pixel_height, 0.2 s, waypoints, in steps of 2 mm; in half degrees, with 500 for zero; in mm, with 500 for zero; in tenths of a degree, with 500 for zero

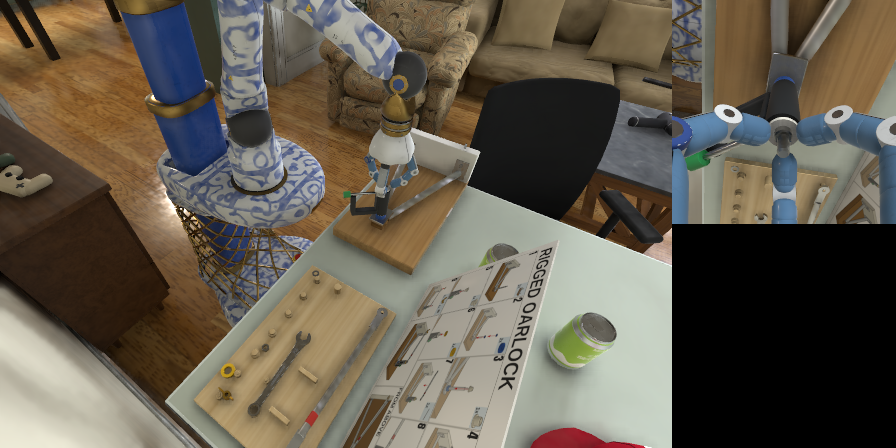R 119 500 570, 0 100 1, 62 1 -79, 21, tips 0 -19 133, 16 9 133, -16 9 133. Base. Camera 1407, 1 74 67, 100 -2 0

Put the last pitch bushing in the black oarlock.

R384186454500500500497t500502499i496498498m503498498
